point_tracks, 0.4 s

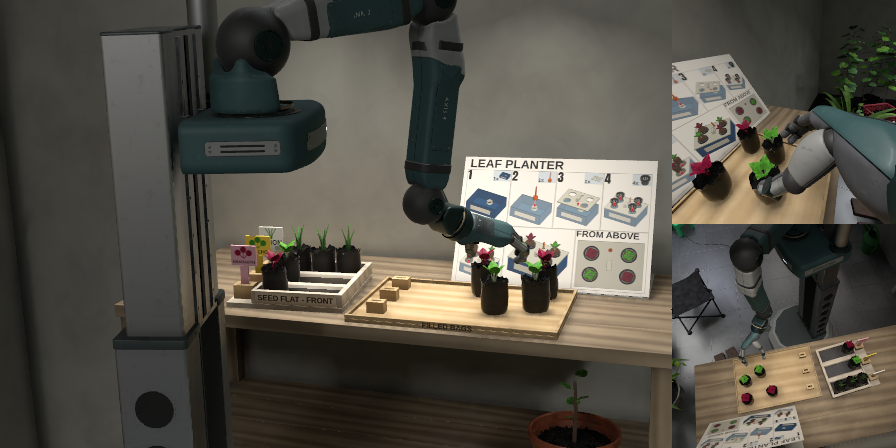R 306 56 1899, 18 50 85, 97 2 -23, 72, tips 15 3 125, 21 91 126, 4 90 125. Base. Camera 634, -4 -97 -22
0: (490.6, 220.8, 1.798)
1: (469.8, 251.3, 1.910)
2: (518.1, 252.7, 1.889)
3: (0.015, 0.003, 0.125)
4: (0.021, 0.091, 0.126)
5: (0.004, 0.090, 0.125)
base: (0.000, 0.000, 0.000)

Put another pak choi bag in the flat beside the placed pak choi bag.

0: (492.4, 244.5, 1.827)
1: (473.5, 273.4, 1.937)
2: (515.1, 274.5, 1.921)
3: (0.015, 0.010, 0.125)
4: (0.021, 0.085, 0.126)
5: (0.004, 0.082, 0.126)
